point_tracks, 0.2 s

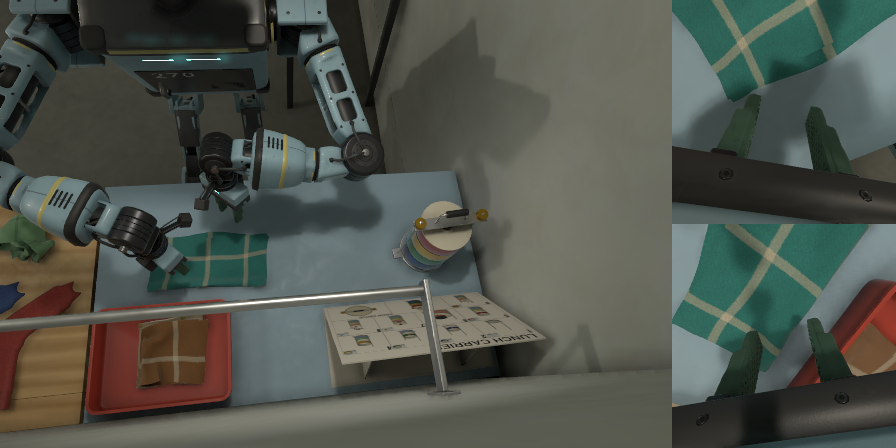R -376 94 1005, 6 40 92, 79 54 -29, 43. L -264 -31 1068, -7 55 83, -80 -53 29, 43. Base. Camera 1106, 10 -36 -93
0: (152.6, 245.0, 0.895)
1: (166.6, 255.3, 1.014)
2: (184.8, 270.5, 0.996)
10: (222.5, 180.2, 0.968)
11: (220.6, 204.2, 1.077)
12: (238.8, 217.4, 1.059)
base: (0.000, 0.000, 0.000)

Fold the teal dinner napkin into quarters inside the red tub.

0: (159.2, 251.9, 0.895)
1: (169.9, 260.1, 1.014)
2: (192.2, 273.5, 1.000)
10: (217.5, 183.1, 0.969)
11: (213.6, 207.5, 1.075)
12: (235.6, 219.1, 1.061)
